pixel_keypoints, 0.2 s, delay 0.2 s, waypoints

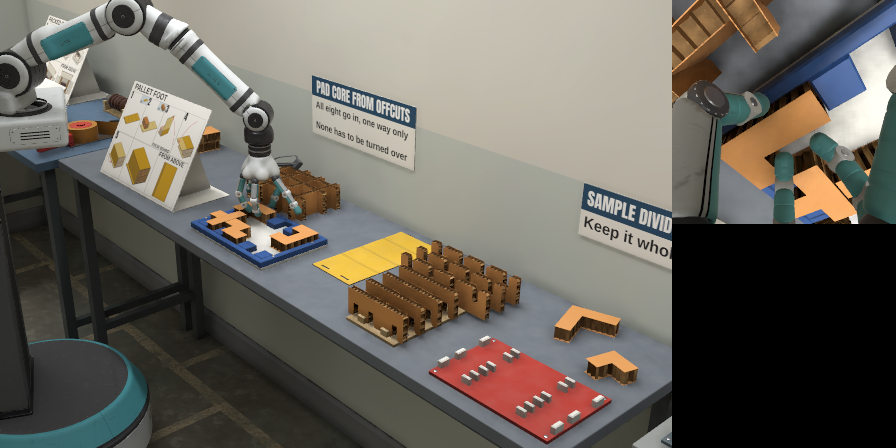R -198 -47 2381, 0 91 40, -76 26 -59, 48, tips 0 -33 146, 111 -36 131, 19 26 146, -18 26 147, -107 -35 135. Base. Camera 976, 0 -91 -41

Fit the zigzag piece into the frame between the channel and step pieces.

R421368490434427492410436489t500500500i501500499m501501500r499501500l494498495 B500500500
